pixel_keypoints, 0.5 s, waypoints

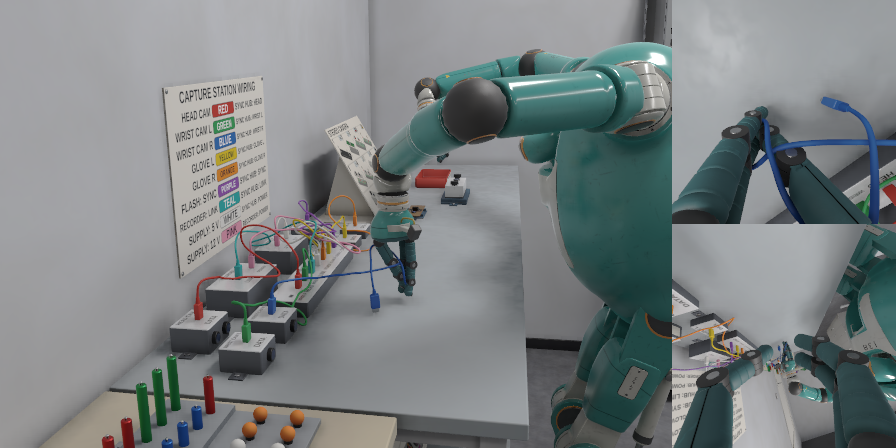R 245 -174 1819, -3 83 -56, 92 -20 -34, 23, tips 0 -21 145, 12 19 147, -12 19 147. L 109 115 1352, 2 97 22, -90 12 -42, 0, tips 0 -24 142, 12 -27 157, -12 -26 157. Base. Camera 1275, -3 -97 -24

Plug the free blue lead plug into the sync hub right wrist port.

R591346500586400499600396501t500501499i500500500m500500500 L555497500548590498564585502t500528509i500479496m500513496
